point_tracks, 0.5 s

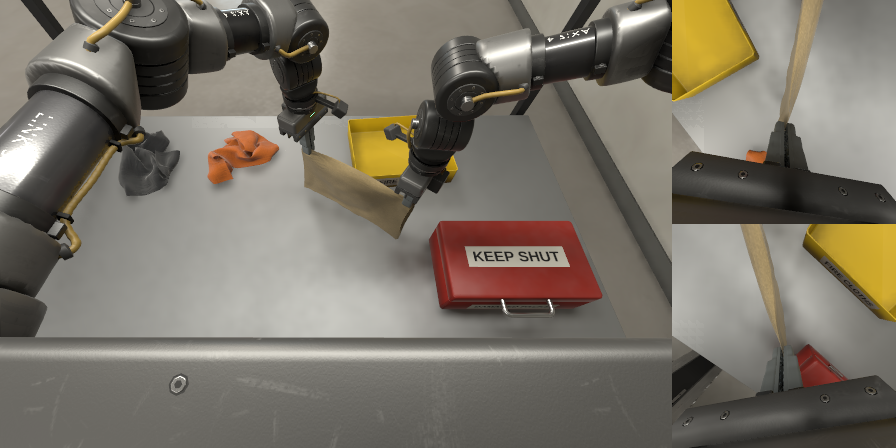R 156 -52 652, -3 47 88, 57 -72 41, 2. L -65 -182 724, 3 50 87, -57 72 -40, 2. Base. Head 0 61. Camera 741, 0 -48 -87
0: (424.6, 162.2, 0.547)
1: (405.6, 202.2, 0.648)
2: (410.6, 195.0, 0.657)
10: (300.9, 103.8, 0.620)
11: (304.5, 149.2, 0.719)
12: (310.3, 143.3, 0.728)
base: (0.000, 0.000, 0.000)
head: (0.001, 1.065)

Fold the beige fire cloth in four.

0: (428.0, 162.3, 0.582)
1: (409.6, 199.4, 0.684)
2: (412.7, 192.8, 0.693)
10: (301.2, 114.8, 0.644)
11: (306.3, 157.2, 0.744)
12: (310.3, 151.6, 0.752)
